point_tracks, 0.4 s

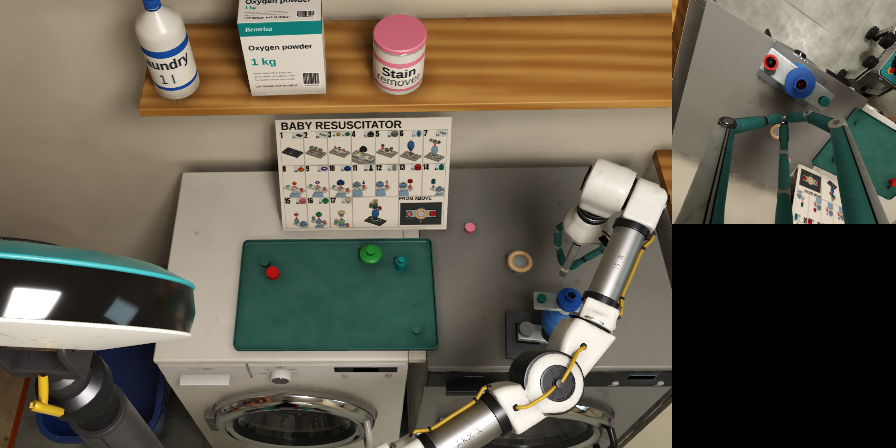R 482 87 1490, 4 53 85, -100 0 5, 8, tips 0 -9 199, 9 5 200, -10 5 200. Base. Camera 1564, -4 -54 -84
0: (580.4, 234.8, 1.389)
1: (572.7, 264.7, 1.490)
2: (559.2, 264.6, 1.491)
3: (0.000, -0.009, 0.199)
4: (0.009, 0.005, 0.200)
5: (-0.010, 0.005, 0.200)
base: (0.000, 0.000, 0.000)

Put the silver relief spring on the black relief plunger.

0: (619.6, 255.4, 1.337)
1: (607.2, 285.2, 1.437)
2: (597.1, 285.2, 1.438)
3: (0.000, -0.003, 0.197)
4: (0.001, 0.000, 0.196)
5: (-0.001, 0.000, 0.196)
